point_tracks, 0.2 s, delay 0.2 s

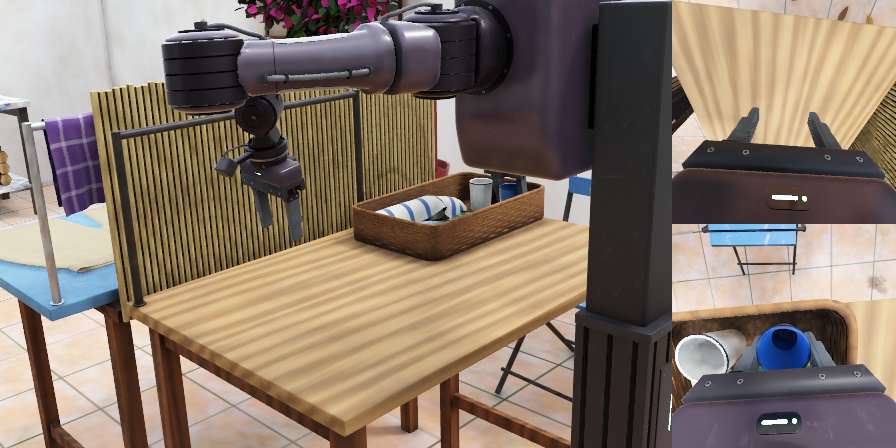R 446 -66 1945, 24 86 45, 67 19 -72, 59. L -93 3 1297, 13 88 46, -68 -26 69, 70. Camera 583, -5 -95 -29
0: (504.0, 154.6, 1.891)
1: (497.8, 194.7, 1.973)
2: (523.8, 199.7, 1.917)
10: (267.9, 159.7, 1.241)
11: (263.6, 217.8, 1.328)
12: (296.9, 231.9, 1.266)

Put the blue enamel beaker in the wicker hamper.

0: (503.9, 154.5, 1.892)
1: (495.7, 194.2, 1.978)
2: (526.0, 200.1, 1.913)
10: (267.8, 159.7, 1.241)
11: (263.6, 217.8, 1.328)
12: (296.9, 231.8, 1.266)
